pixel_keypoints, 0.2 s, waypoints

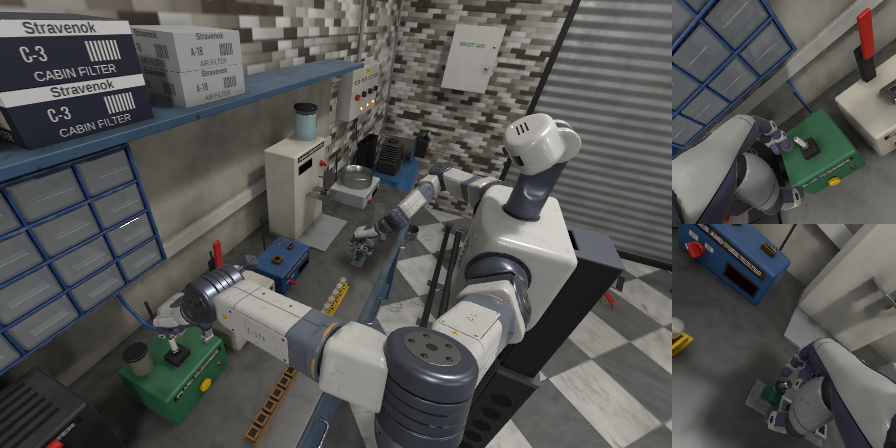R 96 112 1224, -11 80 59, -90 -32 28, 30, tips 15 15 124, 15 77 125, 6 44 74, -10 40 66, -22 39 60. L -294 222 626, -11 80 58, 90 33 -28, 51, tips 15 -14 125, 24 -80 125, 6 -80 125, -10 -40 66, -22 -39 60. Camera 848, 7 -82 -57

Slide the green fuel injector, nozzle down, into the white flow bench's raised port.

R528505501527543502518539499t500500500i500500500m500500500l500500500 L347601500370669501345649499t500500500i500500500m500500500r500500500l500500500
